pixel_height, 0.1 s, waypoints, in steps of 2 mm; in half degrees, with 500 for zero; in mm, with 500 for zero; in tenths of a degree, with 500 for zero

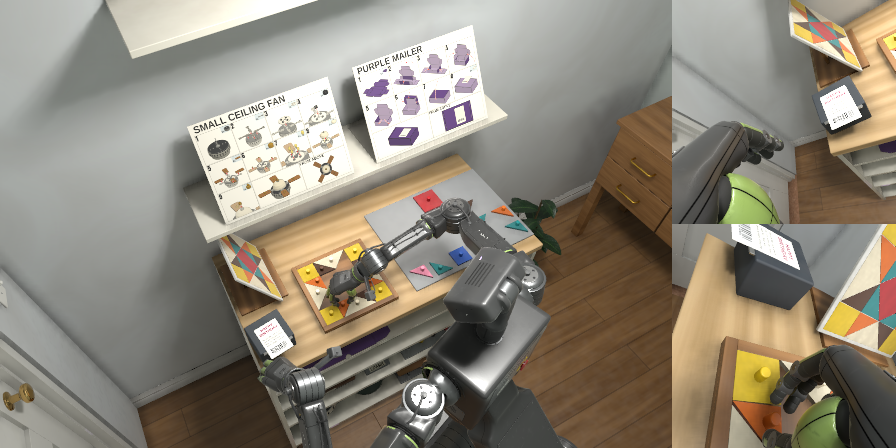R -58 1532 880, 1 100 -1, -100 1 -2, 22, tips 15 28 125, 24 65 125, 6 65 125, -10 41 61, -22 40 55. L -180 1277 507, 1 100 0, 72 -1 -70, 96, tips 15 12 123, 21 -106 124, 4 -106 125, -13 -107 122, -28 -104 102. Base. Camera 2400, -4 79 62, 100 5 0

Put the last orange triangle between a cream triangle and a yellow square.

R343297441501501500501t500500500i500500500m500501500r500500502l500500502 L289383562500500501500 B500500500
